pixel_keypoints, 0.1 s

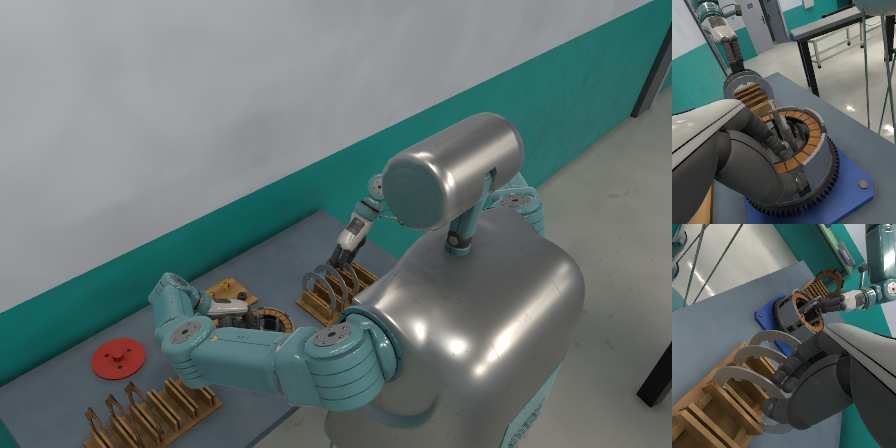R 25 101 1522, -19 71 68, -63 44 -64, 18, tips 15 30 124, 21 63 125, 4 64 125. L -209 270 1344, 28 87 41, -74 46 -49, 8, tips 17 -31 124, 15 -63 126, 7 -45 63. Base. Camera 1142, 9 -78 -62

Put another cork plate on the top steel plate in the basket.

R518508500512552498505561502t500502500i501497500m500497500 L391609500405676502413669499t499489497i502513496m500500500 B500500500
